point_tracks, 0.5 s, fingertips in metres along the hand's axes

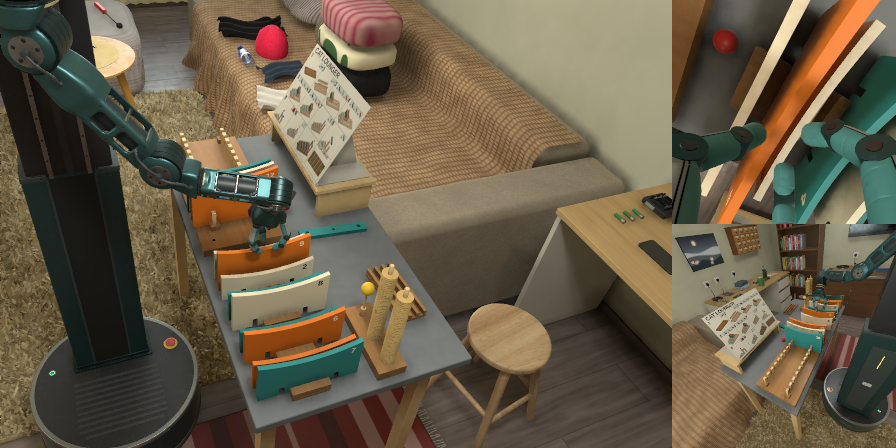R -187 53 1565, -11 74 66, 38 65 -66, 34, tips 0 -26 152, 22 13 152, -22 13 153. Base. Camera 2014, 11 -74 -66
0: (266.6, 208.9, 1.486)
1: (262.0, 236.2, 1.583)
2: (268.1, 249.9, 1.547)
3 thumb: (0.000, -0.026, 0.152)
4 index: (0.022, 0.013, 0.152)
5 middle: (-0.022, 0.013, 0.153)
base: (0.000, 0.000, 0.000)

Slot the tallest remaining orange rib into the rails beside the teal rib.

0: (266.1, 216.2, 1.502)
1: (261.7, 242.9, 1.600)
2: (267.7, 256.6, 1.563)
4 index: (0.023, 0.013, 0.153)
